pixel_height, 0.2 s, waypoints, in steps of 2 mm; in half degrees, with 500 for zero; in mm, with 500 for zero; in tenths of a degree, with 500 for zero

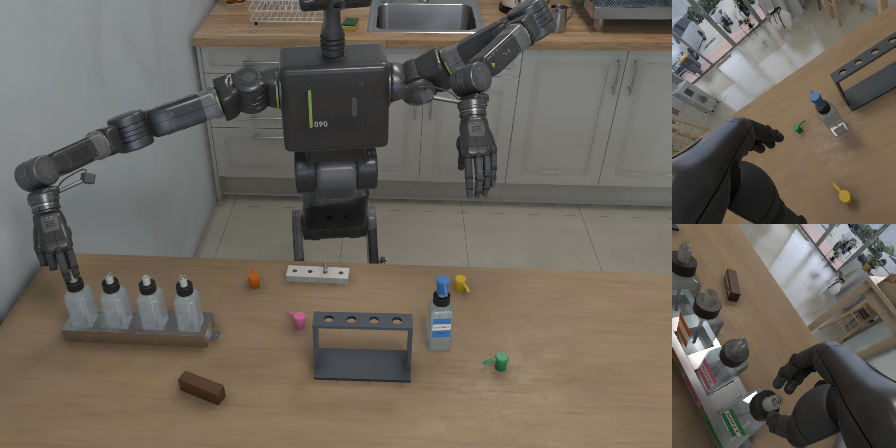R -616 958 1207, -1 100 -1, 40 -1 -92, 26, tips 15 27 124, 24 67 125, 6 70 126, -10 40 65, -21 40 58. L 279 827 1346, 0 100 0, -7 0 100, 96, tips 15 12 123, 21 -106 124, 4 -106 125, -13 -107 122, -28 -104 102. Base. Camera 2014, -1 57 82, 100 2 0

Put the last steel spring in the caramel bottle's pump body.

R068263534500500500499t500500500i500500500m500498500r500500500l500499501 L466178594500500500500 B500500499
